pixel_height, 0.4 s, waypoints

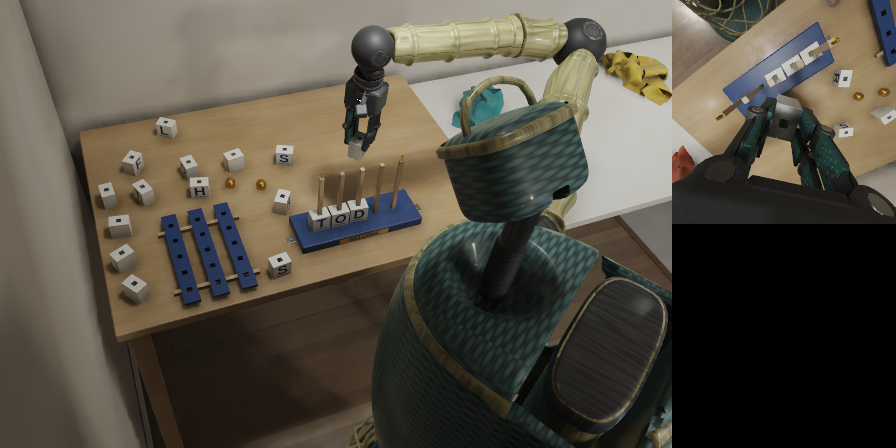R 114 928 1101, -2 100 1, -89 -2 46, 31. Base. Camera 1178, 5 75 67, 100 -6 0

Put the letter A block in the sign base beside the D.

R382130287499565498489 B500500500
